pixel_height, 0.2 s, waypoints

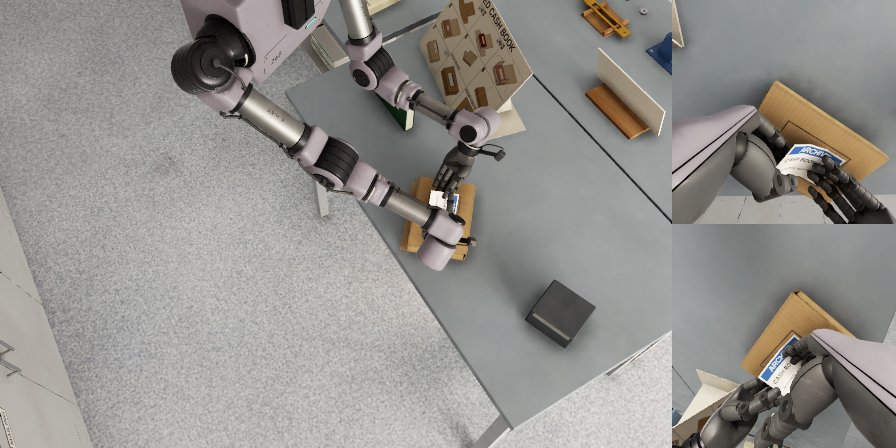R 227 1470 822, 22 8 97, 1 100 -8, 96, tips 15 -13 123, 26 105 124, 5 104 126, -16 106 121, -40 102 103. L 231 1507 884, -53 41 -74, -9 -90 -43, 21, tips 12 -22 124, 21 -56 126, 5 -59 125, -11 -52 121, -28 -49 110. Base. Camera 1581, -4 88 47, 100 5 0

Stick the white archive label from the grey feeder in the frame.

R446209105500500498500t500500500i500500499m500531487r500501500l500500500 L445195074500500500501t500500500i500499500m500500500r500500500l500500500 B500500500
